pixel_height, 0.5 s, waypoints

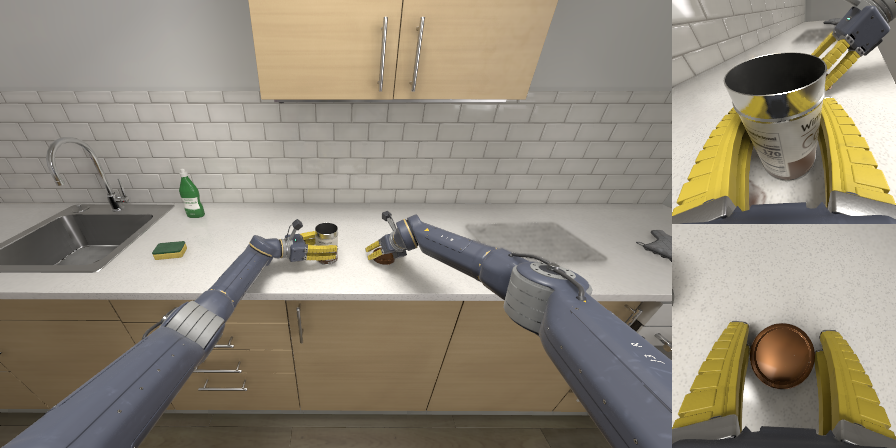R 168 580 783, -19 75 64, 96 0 29, 81. L -21 541 772, 90 18 40, 40 0 -91, 75. Camera 599, 0 51 86, 100 0 0

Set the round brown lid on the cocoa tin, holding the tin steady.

R381250019500500500490 L329243058500500500490
